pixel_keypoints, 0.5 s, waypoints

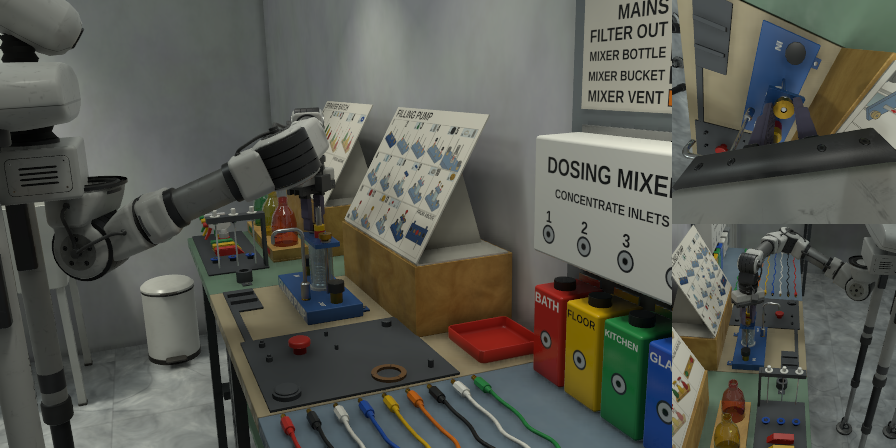R -50 -1 1445, 5 97 23, 63 -21 74, 26. Base. Camera 485, -5 -97 -23

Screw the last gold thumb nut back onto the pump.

R474419500465500506489496495 B500500500
